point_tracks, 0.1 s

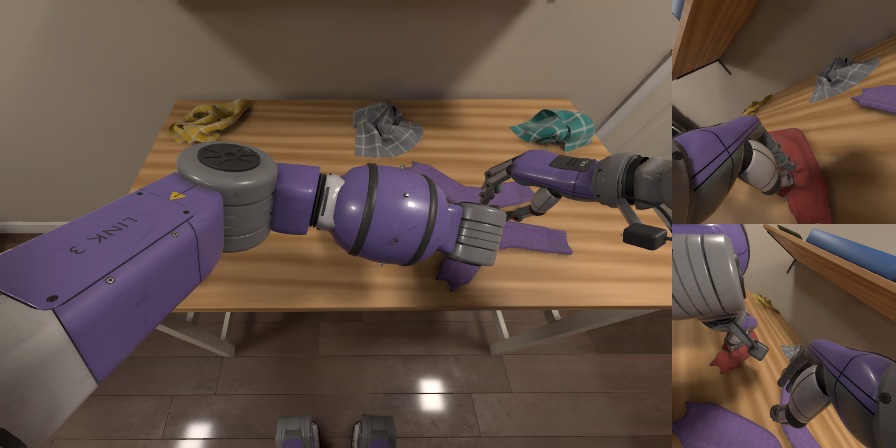R 274 -31 465, -11 42 90, -63 -73 26, 26, tips 15 26 124, 21 67 125, 4 68 125, -12 68 122. L 93 1 554, -13 39 91, 60 76 -24, 0, tips 13 -38 124, 22 -49 125, 2 -48 125, -12 -47 122. Base. Head 0 57. Camera 1307, 0 -54 -84
0: (557.1, 160.2, 0.357)
1: (508.6, 214.4, 0.459)
2: (487.1, 194.9, 0.471)
3: (0.015, 0.026, 0.124)
4: (0.021, 0.067, 0.125)
5: (0.004, 0.068, 0.125)
6: (-0.012, 0.068, 0.122)
10: (402.4, 194.3, 0.445)
11: (384.6, 227.2, 0.552)
12: (378.2, 219.6, 0.556)
13: (0.013, -0.038, 0.124)
14: (0.022, -0.049, 0.125)
15: (0.002, -0.048, 0.125)
16: (-0.012, -0.047, 0.122)
base: (0.000, 0.000, 0.000)
head: (-0.001, 0.999)

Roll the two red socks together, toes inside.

0: (557.0, 160.3, 0.357)
1: (508.5, 214.6, 0.460)
2: (487.0, 195.0, 0.472)
3: (0.015, 0.026, 0.125)
10: (401.3, 192.6, 0.448)
11: (385.6, 227.1, 0.554)
12: (379.2, 219.6, 0.560)
13: (0.020, -0.073, 0.106)
14: (0.018, -0.027, 0.114)
15: (0.006, -0.037, 0.119)
16: (-0.012, -0.048, 0.122)
